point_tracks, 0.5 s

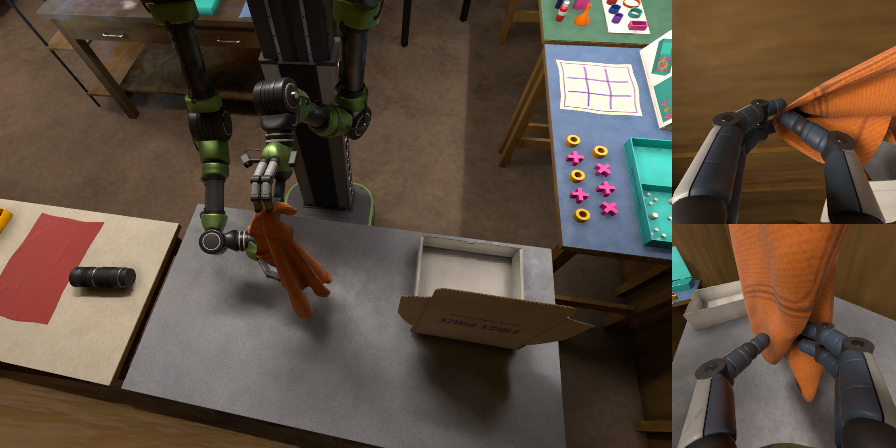R -131 129 1081, 81 57 -15, -59 74 -33, 30, tips 0 -24 145, 12 23 146, -12 23 146. L -138 -32 739, -15 88 -45, 26 48 84, 0, tips 0 4 141, 12 -6 144, -12 -5 144. Base. Camera 1943, -9 -47 -88
0: (257.1, 243.6, 1.099)
1: (294.9, 261.0, 1.090)
2: (284.0, 274.6, 1.073)
3: (0.000, -0.024, 0.145)
4: (0.012, 0.023, 0.146)
5: (-0.012, 0.023, 0.146)
10: (277.9, 157.8, 0.793)
11: (266.7, 209.3, 0.747)
12: (262.5, 204.1, 0.731)
13: (0.000, 0.004, 0.141)
14: (0.012, -0.006, 0.144)
15: (-0.012, -0.005, 0.144)
base: (0.000, 0.000, 0.000)

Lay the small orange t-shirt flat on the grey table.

0: (257.2, 243.7, 1.099)
1: (292.7, 264.0, 1.086)
2: (286.5, 271.7, 1.077)
3: (0.000, -0.010, 0.142)
4: (0.012, 0.012, 0.144)
5: (-0.012, 0.012, 0.144)
10: (277.9, 157.8, 0.793)
11: (266.7, 209.3, 0.747)
12: (262.4, 204.1, 0.731)
13: (0.000, -0.013, 0.131)
14: (0.012, 0.010, 0.136)
15: (-0.012, 0.010, 0.136)
